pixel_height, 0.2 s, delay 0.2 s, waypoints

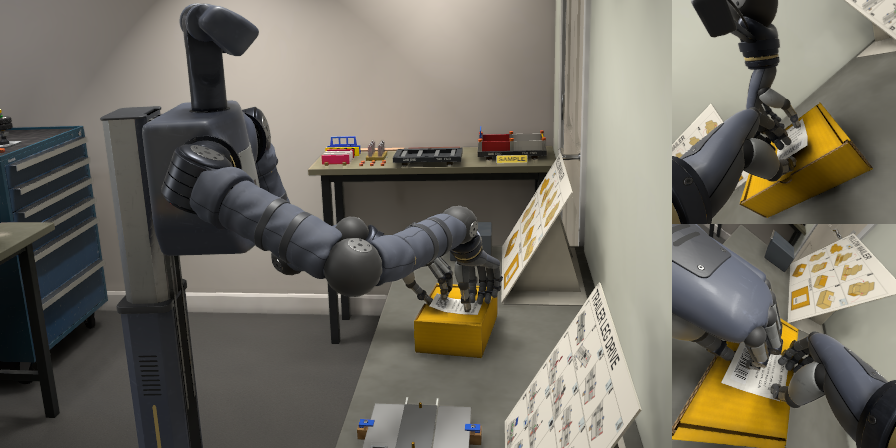R 243 651 1628, 1 100 0, 47 0 88, 31, tips 15 24 125, 21 70 125, 4 69 125, -12 70 122, -27 72 109. L 174 644 1649, 45 89 -9, -85 45 28, 19, tips 15 -28 125, 21 -62 125, 5 -62 125, -12 -63 122, -28 -65 109. Base. Camera 736, -2 28 96, 100 6 0

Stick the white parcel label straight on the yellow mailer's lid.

R470304077500500500497t500504500i500499500m500502501r500500500l500500500 L436295091500500500498t500498499i501500500m500500500r500501500 B500500500
